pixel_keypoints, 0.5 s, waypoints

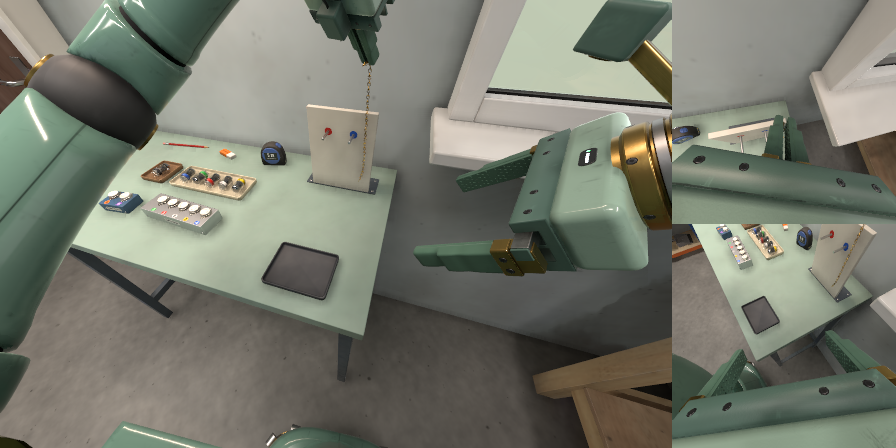R 125 -10 241, -49 14 86, 59 -67 45, 110. L 55 -284 374, 43 11 90, 77 48 -42, 5. Camera 1237, 0 -68 -74

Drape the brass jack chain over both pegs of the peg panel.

R795432498 L464140548508249538498246531
